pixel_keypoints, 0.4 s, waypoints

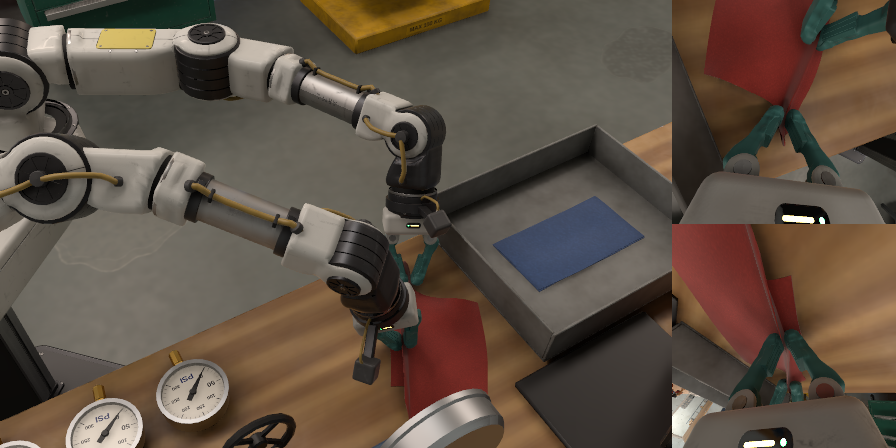R 83 143 871, 33 56 76, -94 23 24, 2. L 99 69 935, -1 96 29, -100 -1 0, 2. Camera 757, 0 -68 -73

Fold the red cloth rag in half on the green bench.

R525590508559647515546653512 L551435507549562508561561509
